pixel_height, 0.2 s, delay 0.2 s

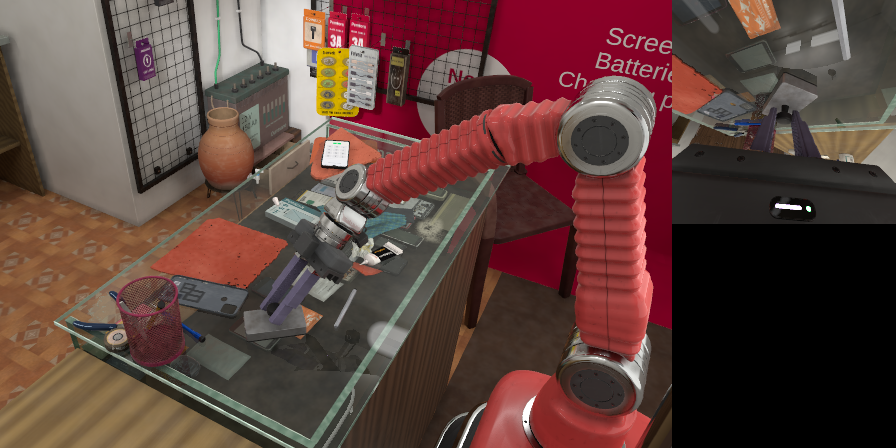R -87 731 755, -57 75 -34, 51 0 -86, 27. Camera 772, 2 58 82, 100 -4 0

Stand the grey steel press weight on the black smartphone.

R273290080500502500482
